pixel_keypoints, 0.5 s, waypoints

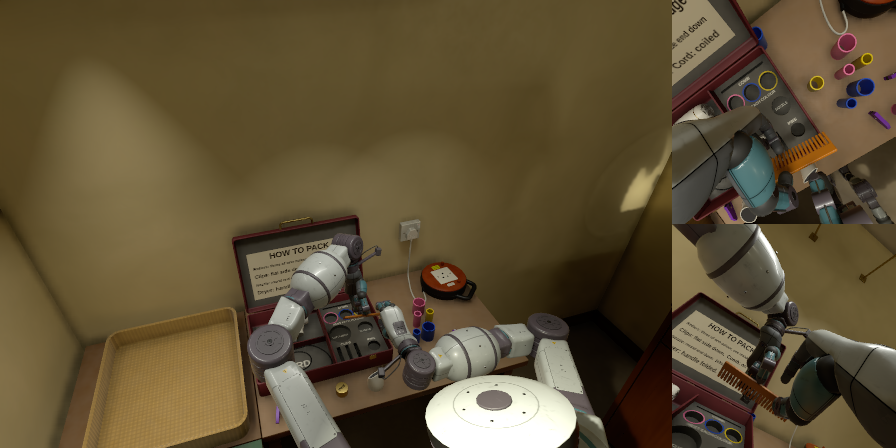R 148 300 1342, -19 3 98, -16 -99 0, 14, tips 22 34 153, 23 82 155, 9 54 93. L 95 314 1387, 24 92 -32, 13 -36 -93, 19, tips 25 -30 134, 26 -84 136, 9 -55 79. Base. Camera 1249, -3 -82 -57

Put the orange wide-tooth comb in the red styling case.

R549644524540639522540629523t500500500i500500500m500500500 L518585500527636505526637495t501486494i502514493m500500500 B500500500
